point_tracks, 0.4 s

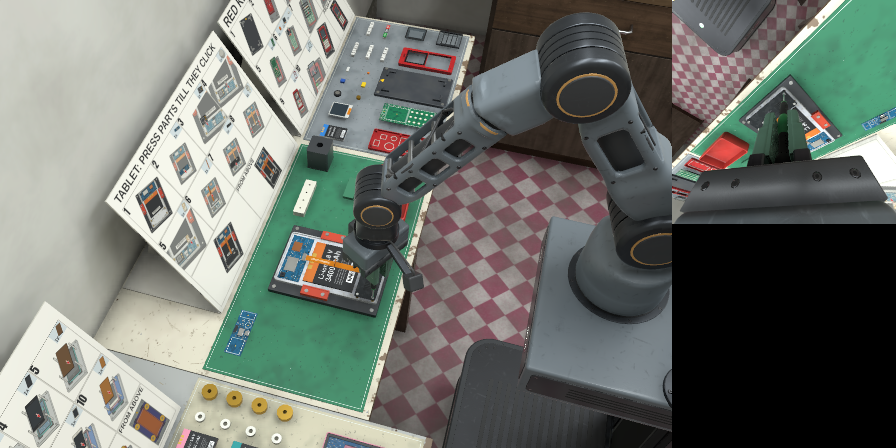R 63 75 1209, 1 61 80, -74 54 -40, 13. Base. Camera 1121, -1 -60 -80
0: (375.7, 224.3, 1.114)
1: (380.3, 262.7, 1.216)
2: (366.0, 273.9, 1.203)
base: (0.000, 0.000, 0.000)

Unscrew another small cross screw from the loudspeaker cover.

0: (376.0, 222.7, 1.110)
1: (381.5, 265.9, 1.207)
2: (365.2, 267.7, 1.205)
